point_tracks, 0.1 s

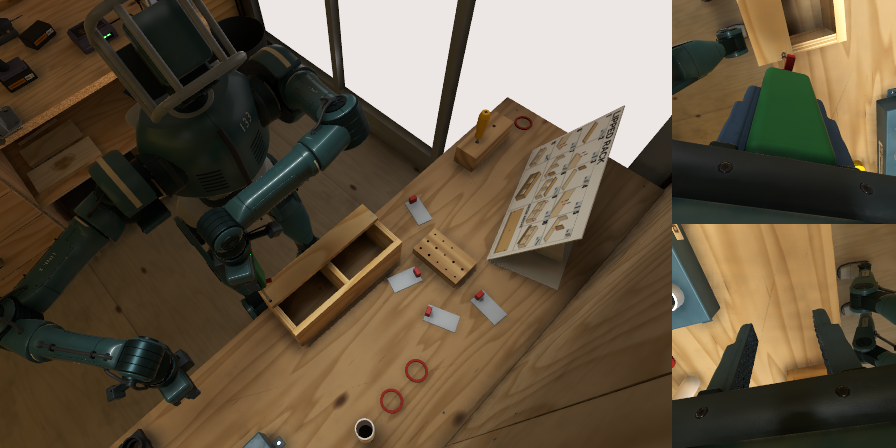R -310 327 913, 7 49 87, -67 -63 41, 50. L -178 110 936, 10 48 87, 24 84 -49, 42. Base. Camera 1147, -8 -48 -87
0: (161.7, 369.4, 0.809)
1: (194.5, 394.5, 0.899)
2: (176.5, 368.2, 0.927)
10: (234.2, 250.7, 0.832)
11: (253.1, 287.9, 0.921)
12: (248.9, 261.8, 0.951)
base: (0.000, 0.000, 0.000)

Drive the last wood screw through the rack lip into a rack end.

0: (161.6, 369.2, 0.809)
1: (194.4, 394.4, 0.899)
2: (176.4, 368.1, 0.927)
10: (234.0, 250.6, 0.833)
11: (252.6, 285.6, 0.925)
12: (249.1, 263.8, 0.950)
